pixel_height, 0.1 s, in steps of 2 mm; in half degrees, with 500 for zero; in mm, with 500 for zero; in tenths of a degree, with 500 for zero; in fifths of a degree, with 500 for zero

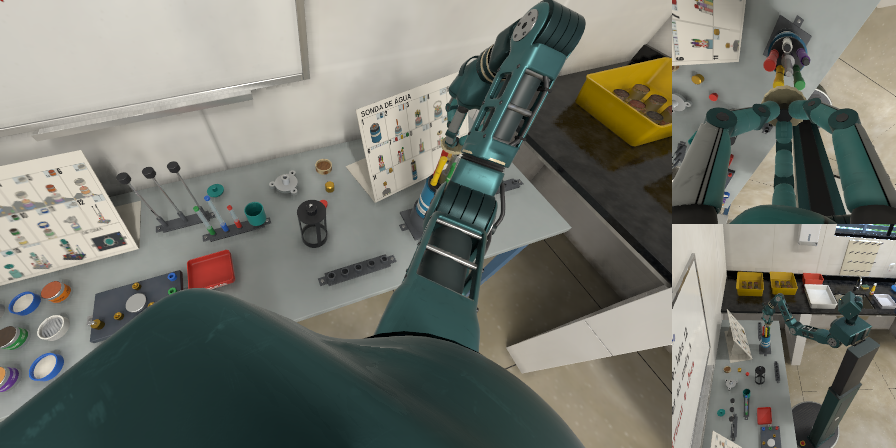R 258 420 490, -1 100 0, 30 0 -95, 12, tips 0 -14 152, 13 7 152, -12 7 152. Base. Head 43 57. Camera 1593, 0 84 54, 100 0 0

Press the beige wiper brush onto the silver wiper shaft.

R464130593500500500489t500517491i477486484m523486484 B500500500
